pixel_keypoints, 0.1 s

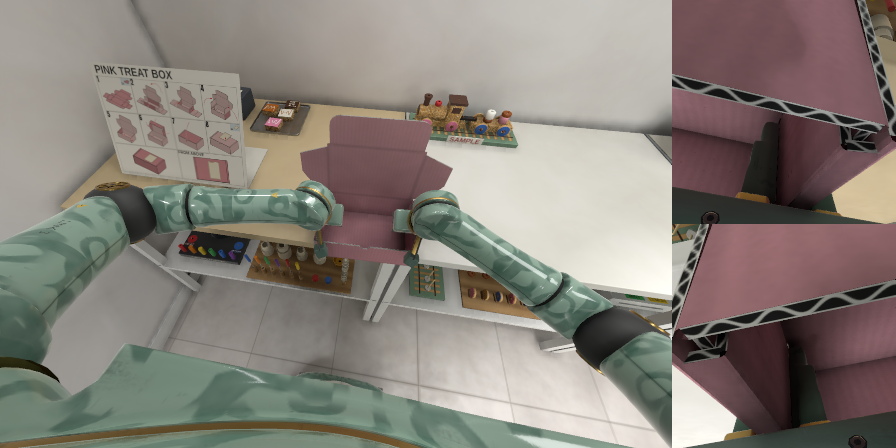R 190 9 638, 6 11 99, -99 -10 7, 10. L -34 -15 651, 6 8 99, -99 -10 7, 10. Base. Head 10 55. Camera 1332, 0 -57 -82

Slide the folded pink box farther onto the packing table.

R584498505575505505566505504 L480487522482494518490495519 B500500500
